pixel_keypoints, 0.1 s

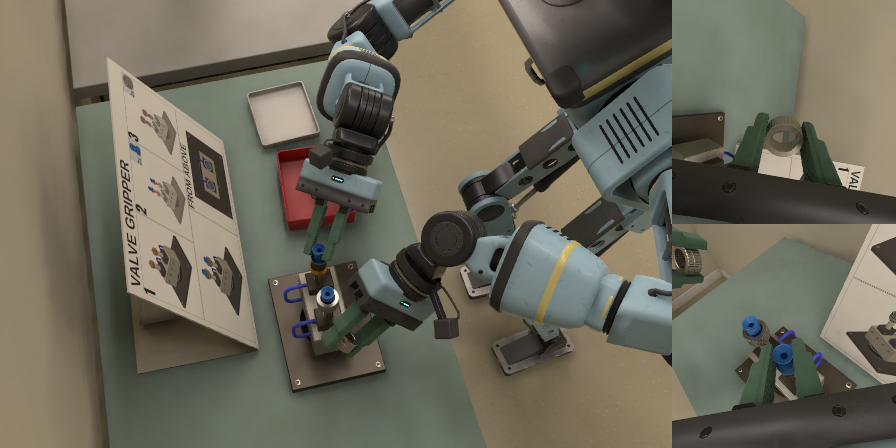R -24 37 1265, -30 95 11, -92 -32 22, 18. L 8 156 1151, -67 67 32, -66 -36 -66, 32. Base. Camera 1284, -1 -52 -85

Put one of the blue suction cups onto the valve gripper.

R506427505487547506476540503 L568586500500671509510676491 B500500500
